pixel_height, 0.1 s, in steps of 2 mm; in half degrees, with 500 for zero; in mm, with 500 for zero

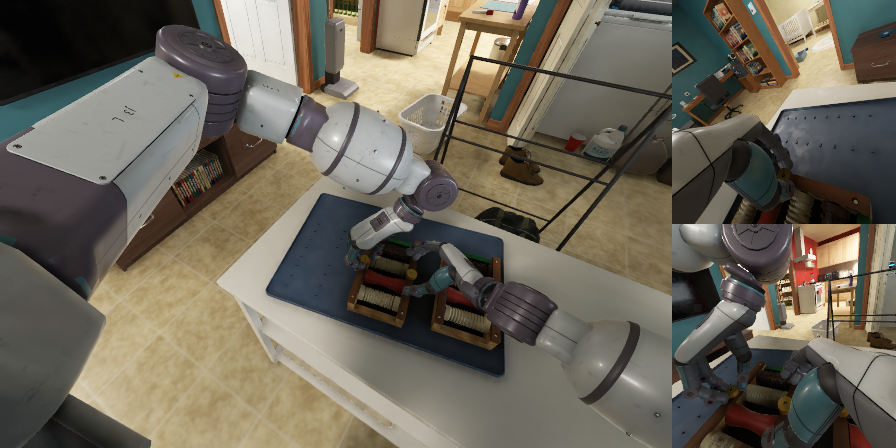R 189 615 375, -64 74 23, 25 -8 96, 82, tips 25 7 154, 33 110 155, 10 109 154. L 77 616 417, 0 100 0, 93 0 38, 15, tips 21 -41 153, 34 -76 155, 8 -77 154. Camera 1473, 0 76 65, 100 0 0

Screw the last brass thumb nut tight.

R412272426500501500499t496500500i500499500m499500501 L365256429500495500501t500500500i500499500m500499500
